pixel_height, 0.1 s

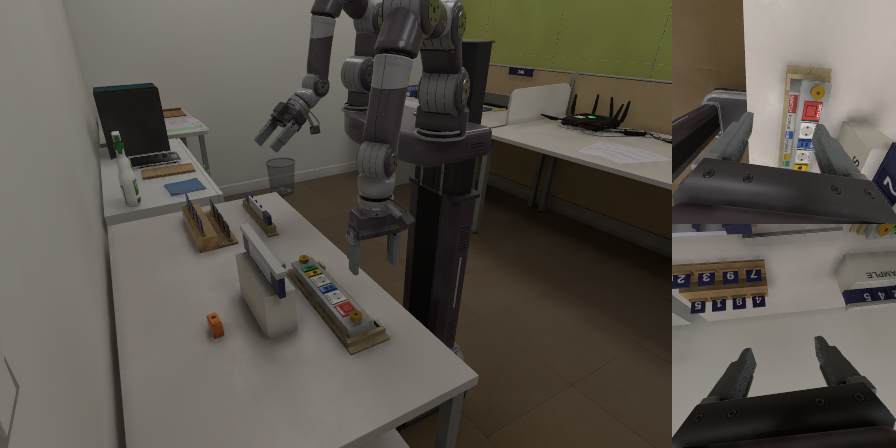R -199 309 1138, -61 62 -49, 62 0 -78, 80. L 71 457 731, -1 100 -1, -92 -1 -39, 80. Base. Camera 606, -1 45 89, 100 2 0

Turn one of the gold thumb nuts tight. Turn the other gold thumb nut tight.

done
